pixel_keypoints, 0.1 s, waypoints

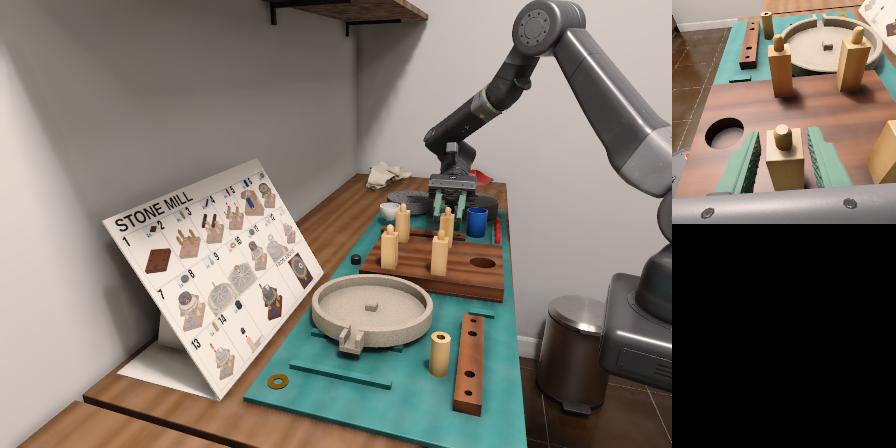R 260 -19 1004, -28 73 -62, -95 -10 31, 40. Camera 1258, -2 -94 -35

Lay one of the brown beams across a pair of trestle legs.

R616405483625457482598455482
